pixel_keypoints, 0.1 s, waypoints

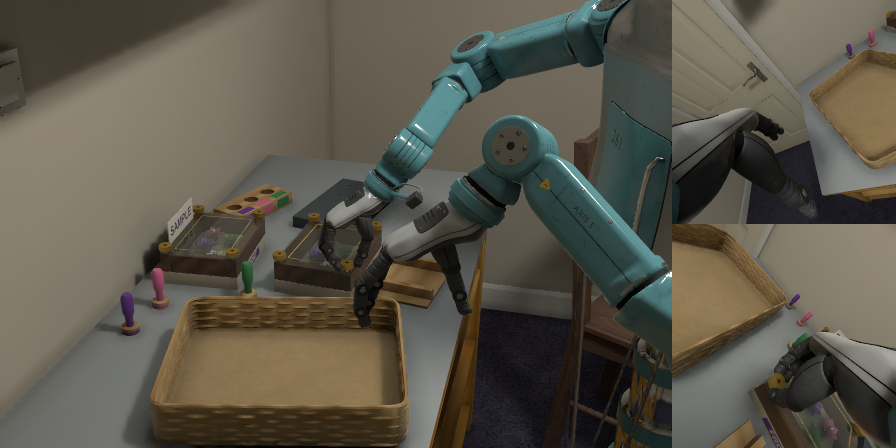R 21 66 1486, 0 91 42, -100 4 -7, 20, tips 15 29 124, 24 66 125, 6 63 125. L 91 98 957, 1 91 42, 99 -5 9, 96, tips 15 12 123, 21 -106 124, 4 -106 125. Base. Camera 1547, -1 -91 -42

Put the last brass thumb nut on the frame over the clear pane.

R510462500517554496504552502t500510497i499494499m500496498 L580484500 B500500500
